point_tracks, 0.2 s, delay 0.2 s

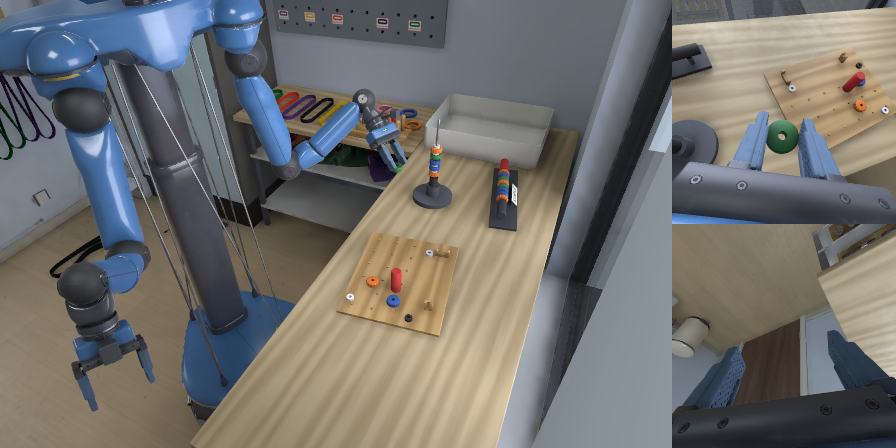R -410 314 864, 17 94 30, 79 -31 54, 94. L 193 -191 1419, 47 88 -2, -80 41 -44, 35. Base. Camera 1003, -6 -78 -63
0: (100.9, 332.7, 0.829)
1: (88.9, 402.5, 0.834)
2: (150.9, 372.6, 0.895)
10: (378.5, 128.8, 1.421)
11: (389.7, 165.6, 1.407)
12: (402.8, 159.3, 1.431)
base: (0.000, 0.000, 0.000)

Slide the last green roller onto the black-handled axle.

0: (100.9, 332.8, 0.829)
1: (88.9, 402.6, 0.834)
2: (150.9, 372.6, 0.895)
10: (388.4, 102.8, 1.435)
11: (404.5, 137.3, 1.427)
12: (413.3, 131.7, 1.451)
